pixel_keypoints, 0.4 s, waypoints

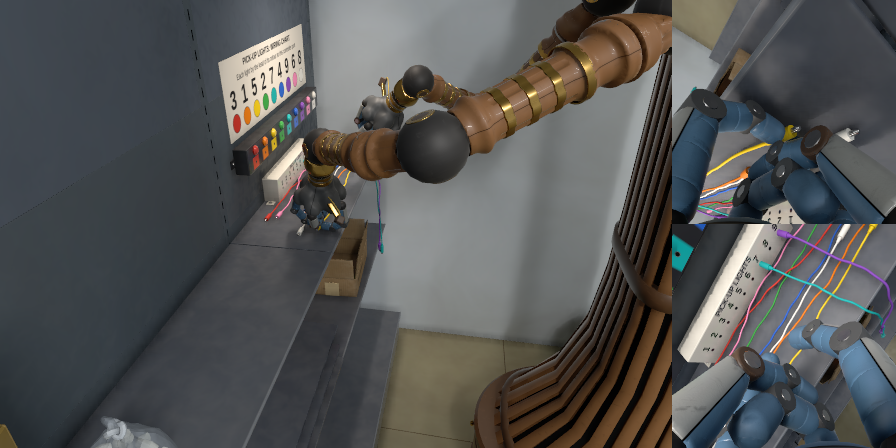R 65 -255 1496, -52 39 76, 64 77 3, 0, tips 0 26 138, 20 0 179, 0 -22 91, -20 0 179. L -44 9 1333, -4 65 76, -32 71 -63, 0, tips 0 -28 137, 13 0 158, 0 22 90, -14 0 159. Base. Camera 1641, -5 -88 -48

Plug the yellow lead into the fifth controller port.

R544339500t500501498i500500500m500500502r500500500 L483450494t500496493i497500497m500500504r504500497 B500500500
